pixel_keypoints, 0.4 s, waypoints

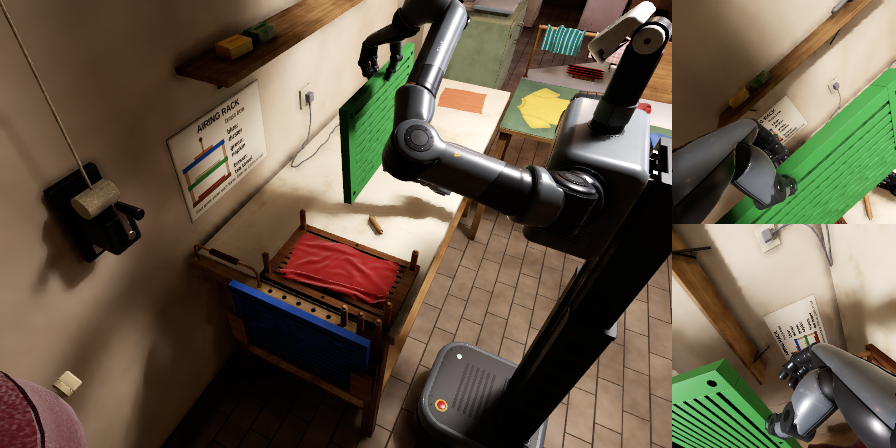R 198 -225 1349, -42 -36 -84, -89 -4 46, 49, tips 17 14 124, 27 80 125, 6 80 125, -16 80 121. L 113 -375 1059, 1 72 69, 84 37 -39, 15, tips 17 -30 123, 25 -62 125, 6 -61 125, -14 -60 121. Base. Camera 1885, 0 -72 -69

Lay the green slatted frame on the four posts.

R562439456568390474543395469t500500500i500500500m500500500r500500500 L564175548564250550556249540t503474490i499517493m500506497r500502499 B500500500
